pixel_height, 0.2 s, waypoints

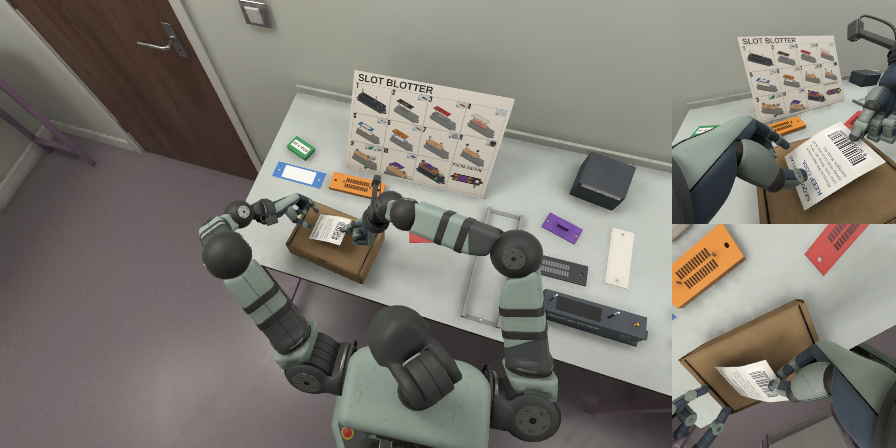R -86 1048 448, -88 45 14, 42 88 -21, 0, tips 13 34 104, 14 43 105, 6 38 54, -8 35 49. L -177 1053 495, 67 69 -28, -37 -3 -93, 21, tips 12 -16 105, 12 -62 106, 6 -36 62, -8 -33 55. Base. Camera 1184, -10 91 41, 99 11 0

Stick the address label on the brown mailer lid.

R348236105500500500500t501507498i501494498m500500500r500500500 L320224106500500500501t500500500i500500500m500499499r500500500 B500499500
